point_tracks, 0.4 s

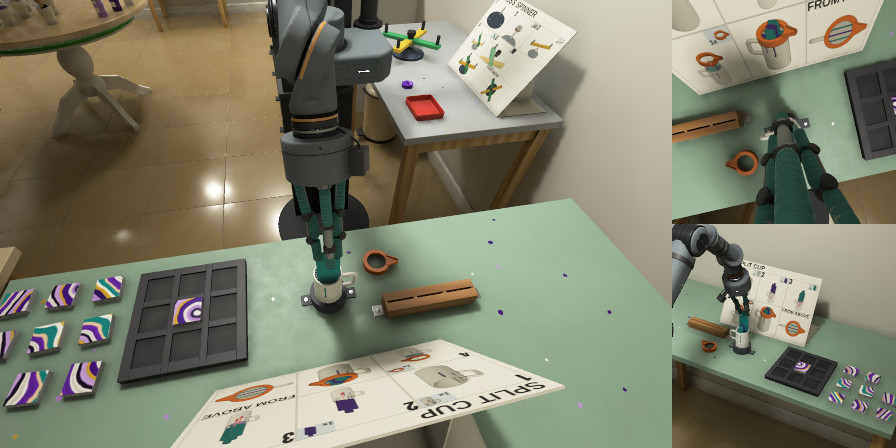R -13 50 540, 7 88 46, -77 35 -54, 24. Camera 1427, 0 -65 -76
0: (320.5, 185.6, 0.484)
1: (337.5, 248.2, 0.552)
2: (316.8, 258.8, 0.528)

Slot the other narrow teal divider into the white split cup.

0: (321.7, 209.0, 0.524)
1: (336.2, 265.5, 0.589)
2: (319.5, 274.7, 0.569)
